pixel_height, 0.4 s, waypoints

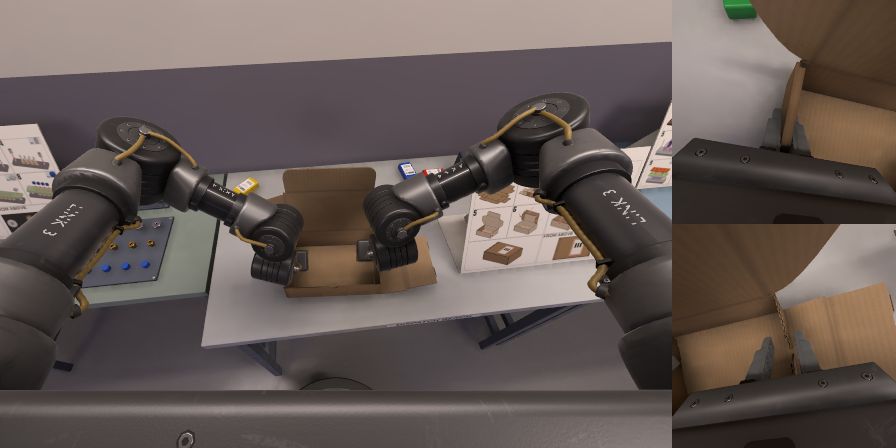R 99 622 358, -2 88 48, 100 0 3, 30. L -123 658 355, -3 86 51, 100 1 5, 10. Base. Head 0 54. Camera 687, 0 81 58, 100 0 0

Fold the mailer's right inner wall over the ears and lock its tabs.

R380250100500500500500 L287258024507499501498 B500500500
